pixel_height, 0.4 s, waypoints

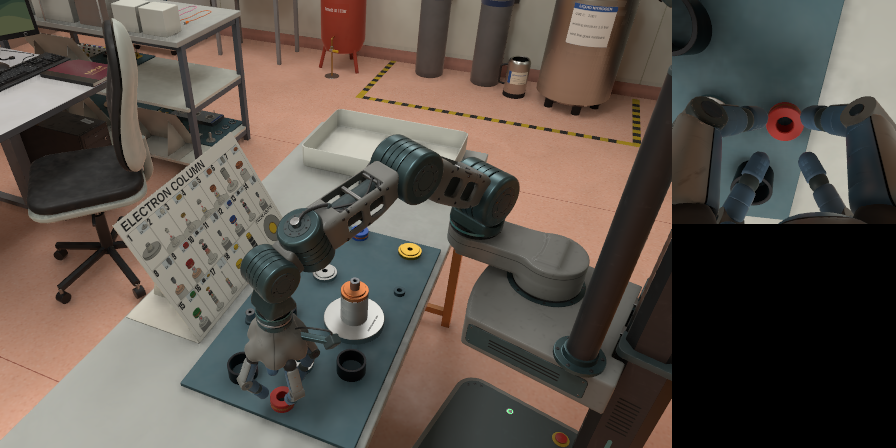R -97 819 630, 1 100 0, -86 1 -51, 50, tips 0 -34 157, 35 0 157, 0 35 157, -35 0 157. Camera 890, 0 59 80, 100 0 0

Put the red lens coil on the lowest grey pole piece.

R280387053500500500501t500499500i501500500m500501500r500500500
